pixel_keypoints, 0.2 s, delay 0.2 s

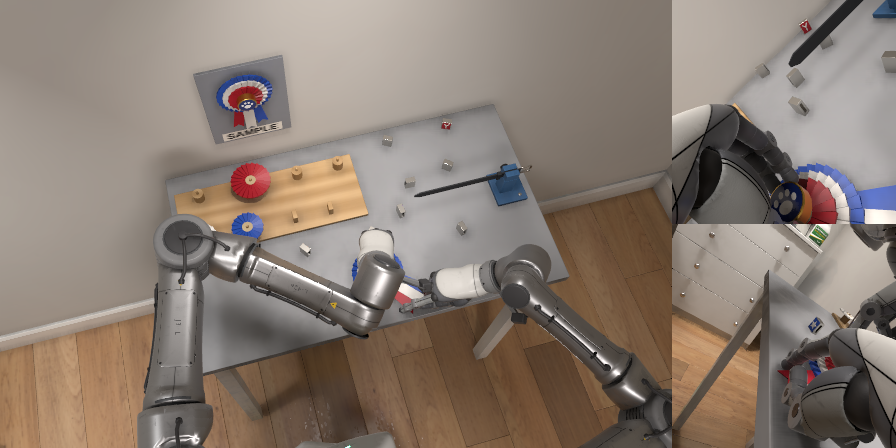R 207 171 1392, -24 41 88, -97 -10 -22, 0, tips 27 86 102, 31 119 131, 6 44 70, -10 40 63. L 91 84 1366, 1 42 91, -1 91 -42, 31, tips 15 -26 134, 26 -73 136, 6 -74 136, -11 -45 62. Base. Camera 1328, -1 -42 -91

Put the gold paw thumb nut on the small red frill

R619592501601620501592619501t500501501i500500501m500499499r500500501 L546529510543574511543551507t500493498i500502500m501503499r500500500 B500500500
